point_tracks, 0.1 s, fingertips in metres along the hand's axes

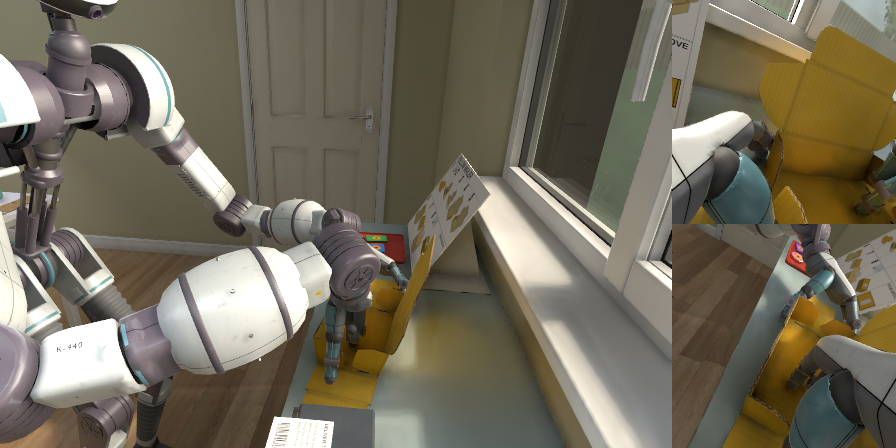R 15 243 749, -7 97 22, 32 -18 93, 80, tips 21 -14 152, 22 119 155, 8 54 93. L 82 184 922, -19 83 -52, -97 -9 21, 119, tips 15 13 149, 29 -133 147, 7 -139 146. Base. Camera 1346, 1 -92 -39
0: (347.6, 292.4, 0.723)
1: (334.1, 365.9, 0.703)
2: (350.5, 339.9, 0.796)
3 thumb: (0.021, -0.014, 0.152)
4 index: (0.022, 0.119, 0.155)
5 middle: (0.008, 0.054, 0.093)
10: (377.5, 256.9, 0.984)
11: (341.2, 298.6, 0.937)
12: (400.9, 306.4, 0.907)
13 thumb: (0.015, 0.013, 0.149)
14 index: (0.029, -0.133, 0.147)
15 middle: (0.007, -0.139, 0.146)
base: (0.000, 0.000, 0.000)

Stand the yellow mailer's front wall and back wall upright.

0: (347.7, 301.2, 0.734)
1: (332.8, 374.0, 0.706)
2: (348.2, 351.2, 0.798)
3 thumb: (0.021, -0.013, 0.152)
4 index: (0.025, 0.114, 0.157)
10: (378.5, 258.3, 0.982)
11: (343.5, 300.0, 0.934)
12: (399.7, 308.1, 0.906)
13 thumb: (0.020, 0.001, 0.151)
14 index: (0.029, -0.125, 0.151)
15 middle: (0.006, -0.133, 0.149)
